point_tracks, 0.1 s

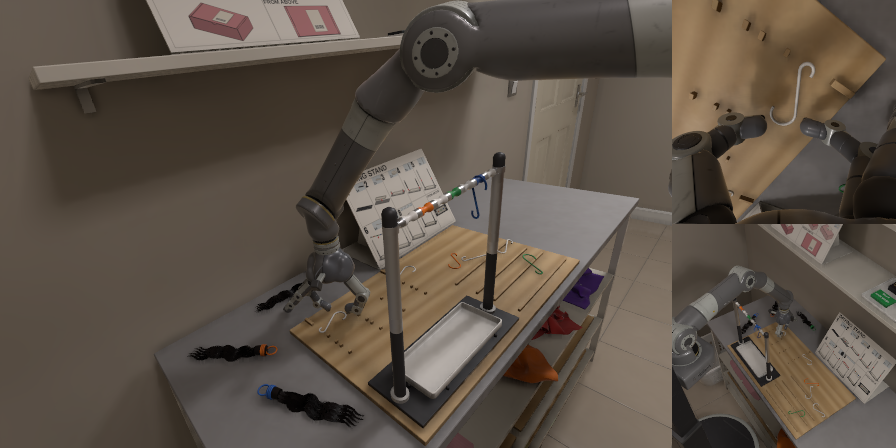R 5 215 870, 15 90 40, -93 -2 38, 37, tips 0 -31 158, 30 125 157, 0 29 160, -30 125 157. Base. Camera 588, -12 -90 -42
0: (329.9, 268.2, 0.821)
1: (347.9, 310.3, 0.859)
2: (326.8, 307.7, 0.881)
3: (0.000, -0.031, 0.158)
4: (0.030, 0.125, 0.157)
5: (0.000, 0.029, 0.160)
6: (-0.030, 0.125, 0.157)
base: (0.000, 0.000, 0.000)

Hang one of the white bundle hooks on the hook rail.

0: (331.1, 272.9, 0.827)
1: (348.7, 314.4, 0.865)
2: (327.8, 311.8, 0.886)
6: (-0.030, 0.125, 0.156)
